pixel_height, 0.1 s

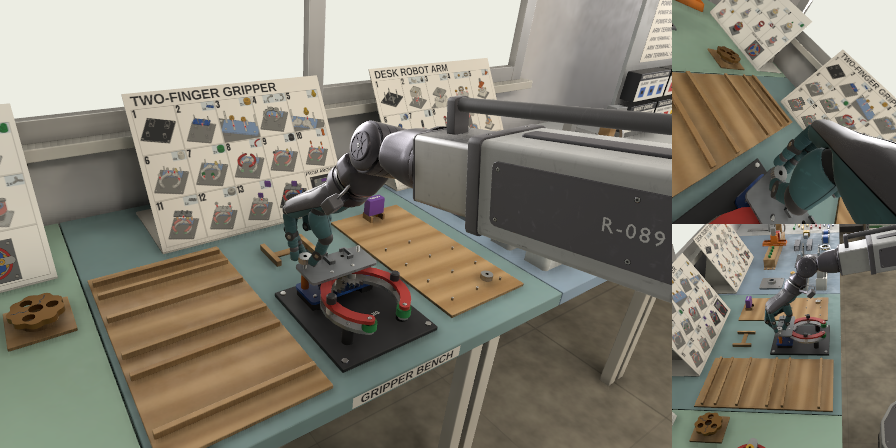R -30 425 677, -1 100 1, -80 -2 60, 14, tips 15 32 122, 24 61 123, 6 61 123, -8 29 64, -17 31 57. Base. Camera 510, 2 48 88, 100 -5 0

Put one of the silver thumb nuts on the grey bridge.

R304255083500500500486t500510497i499495499m500495498r500500499l501500502 B500500500
